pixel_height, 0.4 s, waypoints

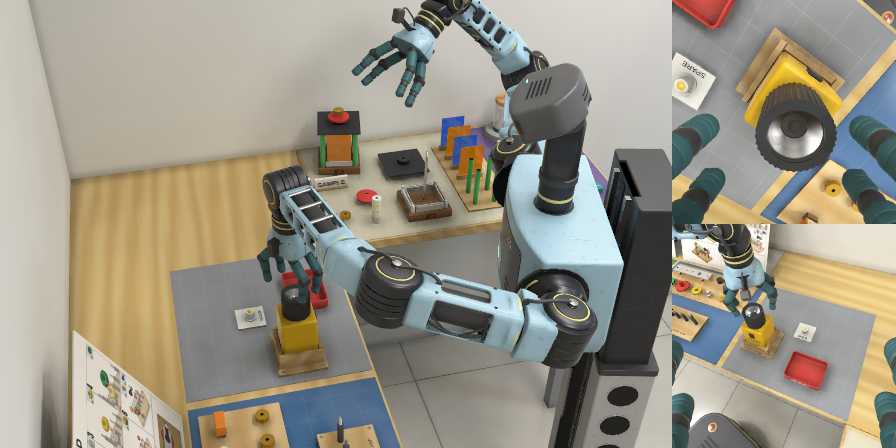R 86 835 1541, -60 62 -51, -60 7 79, 112, tips 19 -66 131, 19 66 131, -19 66 131, -19 -66 131. L -95 1114 1280, 0 100 0, 74 0 -67, 74, tips 19 45 131, 19 -45 131, -19 -45 131, -19 45 131. Base. Camera 1302, -1 61 80, 100 1 0

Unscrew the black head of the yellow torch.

R383084468500500500500 L296297152500500500467t500484500i500517500m500517500r500483500
